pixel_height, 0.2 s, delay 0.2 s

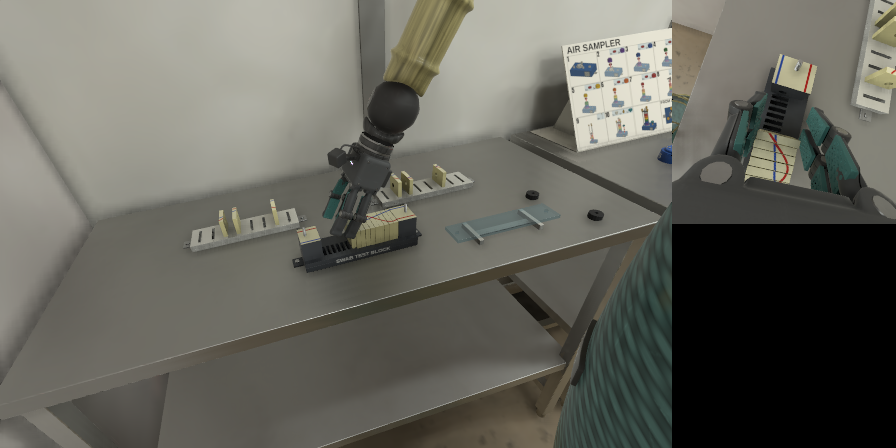R -27 375 552, -47 88 -12, -26 0 97, 51. Base. Camera 457, -5 57 82, 100 10 0

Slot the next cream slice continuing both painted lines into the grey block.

R340221078500500500490 B500500500
